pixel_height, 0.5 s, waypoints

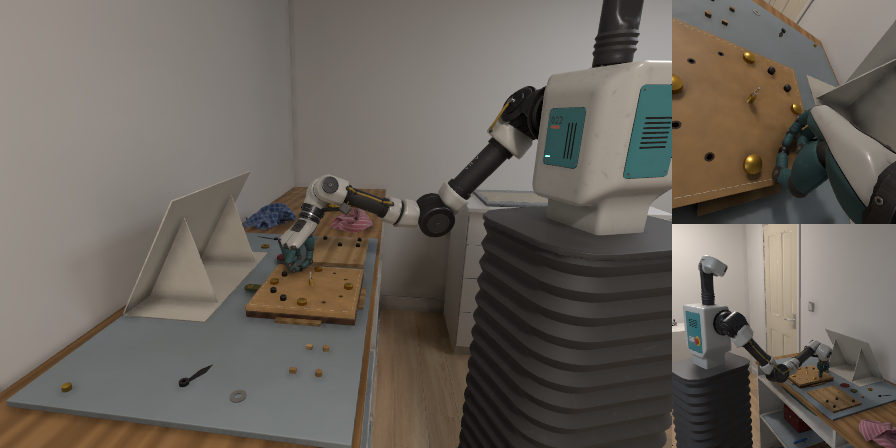R -97 394 902, 0 100 0, -64 0 -77, 4, tips 18 33 106, 18 59 108, 7 45 62, -10 43 56, -22 42 50. Base. Camera 434, 0 28 96, 100 0 0

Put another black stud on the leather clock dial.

R299270042500500500513t500492502i499510500m500498506r500498504l501498504 B500500500
